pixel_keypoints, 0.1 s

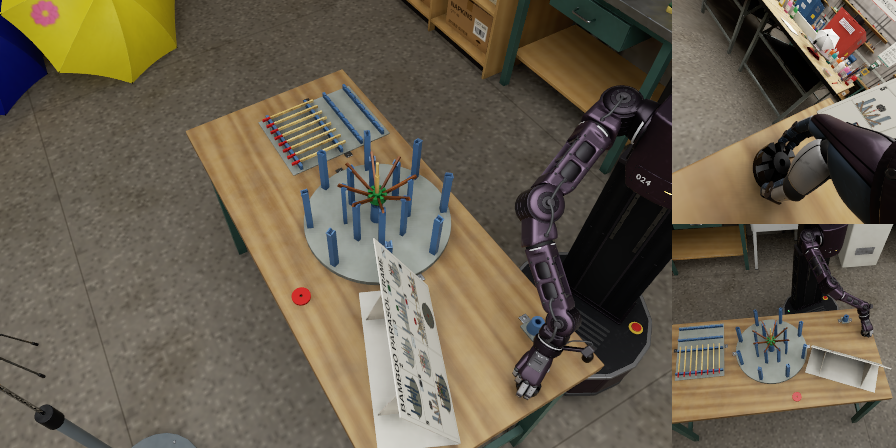R 468 388 1300, 6 58 81, -63 65 -42, 50, tips 13 6 104, 20 69 105, 5 69 105, -8 34 56, -18 33 50. Base. Camera 1310, -6 -58 -81

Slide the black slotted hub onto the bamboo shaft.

R703710500696724497686750503t501513499i499495500m500497499r500500498l500500498 B500500500
